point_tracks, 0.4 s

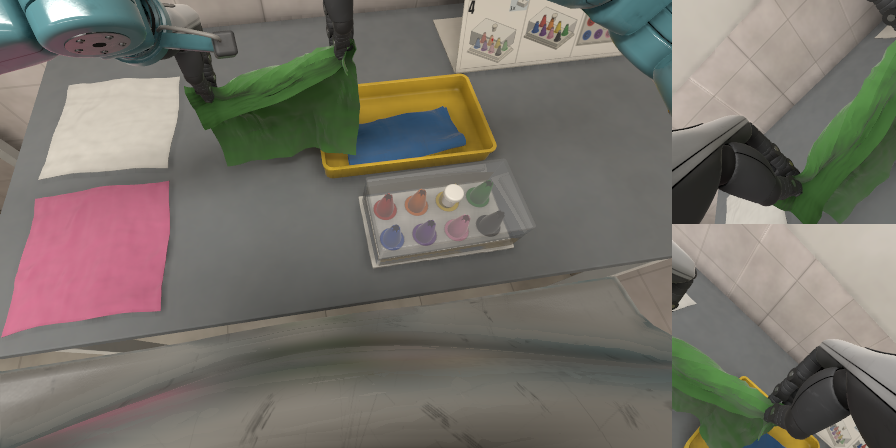R 5 -228 401, 0 37 93, -14 -92 36, 0, tips 16 34 124, 22 46 124, 5 44 124. L -176 -185 438, 0 36 93, 14 92 -36, 0, tips 16 -38 125, 21 -50 126, 5 -48 125. Base. Head -9 66. Camera 547, 0 -41 -91
0: (340.7, -80.9, 0.290)
1: (340.0, 45.0, 0.398)
2: (337.6, 33.4, 0.405)
3: (0.016, 0.034, 0.124)
4: (0.022, 0.046, 0.124)
5: (0.005, 0.044, 0.124)
10: (161.4, -3.9, 0.326)
11: (205.2, 92.0, 0.435)
12: (205.3, 80.6, 0.442)
13: (0.016, -0.038, 0.125)
14: (0.021, -0.050, 0.126)
15: (0.005, -0.048, 0.125)
base: (0.000, 0.000, 0.000)
head: (-0.150, 1.149)

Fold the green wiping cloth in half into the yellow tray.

0: (296.2, -45.8, 0.288)
1: (307.4, 71.1, 0.396)
2: (305.7, 59.0, 0.403)
3: (0.019, 0.064, 0.110)
4: (0.018, 0.026, 0.114)
5: (0.005, 0.037, 0.119)
10: (118.6, 28.0, 0.325)
11: (173.1, 116.4, 0.433)
12: (173.7, 104.5, 0.440)
13: (0.019, -0.073, 0.108)
14: (0.018, -0.027, 0.114)
15: (0.005, -0.037, 0.119)
head: (-0.151, 1.149)
